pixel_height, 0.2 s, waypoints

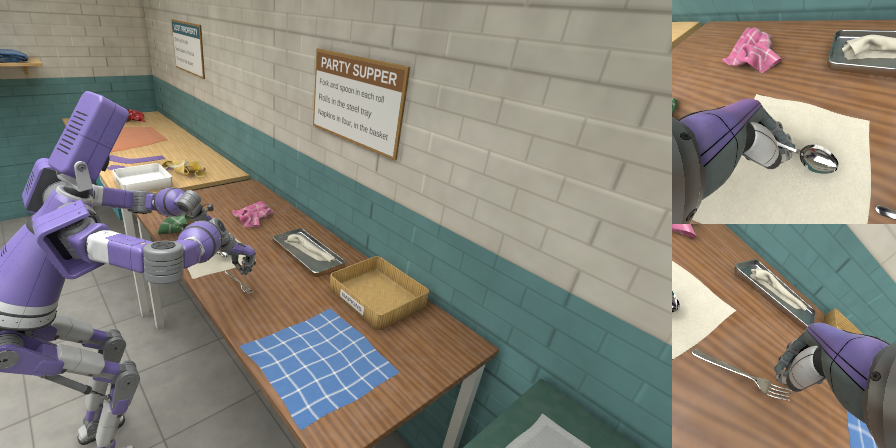R -272 860 1231, 3 100 -4, 79 0 61, 0, tips 16 44 123, 23 54 124, 6 51 124, -10 44 55. L -427 894 1459, 25 91 -33, -21 -28 -94, 0, tips 15 -42 123, 24 -50 125, 7 -51 124, -10 -44 55. Base. Camera 937, 3 46 89, 100 -7 0

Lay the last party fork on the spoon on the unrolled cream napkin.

R243270077500500500500t499500500i500501500m500502501r500498503 L217244041499499499500t501496499i499504498m500502499r500500500 B500500500
